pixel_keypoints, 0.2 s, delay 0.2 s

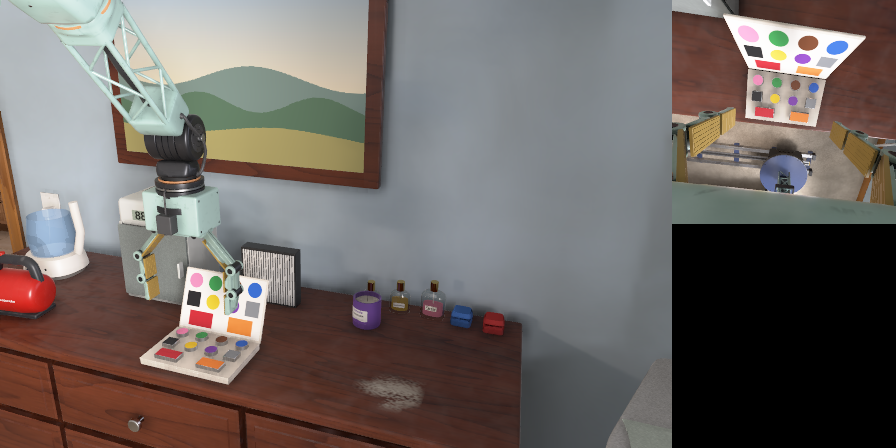R -294 161 1088, -1 94 33, 94 12 -31, 172. Camera 660, 1 -94 -33

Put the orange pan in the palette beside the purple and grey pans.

R349532501314602502397626500
